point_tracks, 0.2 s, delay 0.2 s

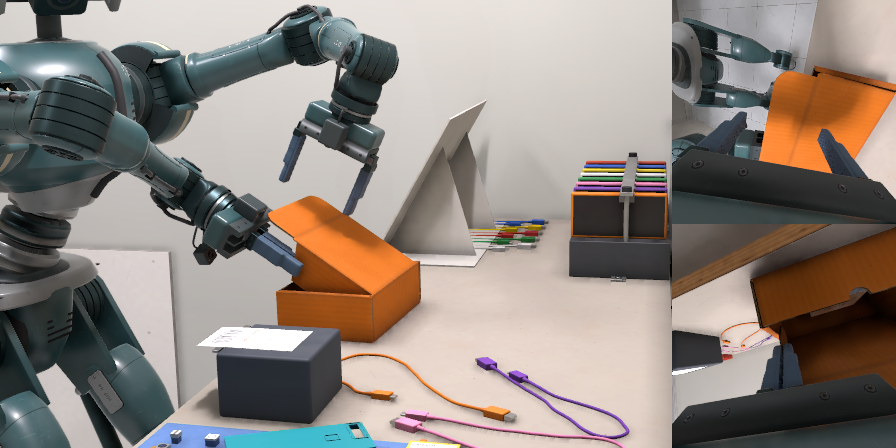R -57 57 1464, 81 55 -21, 40 -25 88, 2. L -26 -50 1558, -37 88 31, 86 45 -25, 100. Base. Camera 432, -3 -98 -19
0: (225.7, 216.6, 1.490)
1: (290.3, 266.2, 1.455)
2: (297.2, 261.7, 1.474)
10: (347.4, 115.3, 1.521)
11: (351.9, 207.2, 1.543)
12: (282.9, 171.4, 1.573)
base: (0.000, 0.000, 0.000)

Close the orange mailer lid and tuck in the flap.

0: (225.7, 216.6, 1.490)
1: (287.1, 268.2, 1.446)
2: (300.3, 259.8, 1.483)
10: (343.4, 138.8, 1.521)
11: (348.5, 230.4, 1.543)
12: (279.5, 194.5, 1.574)
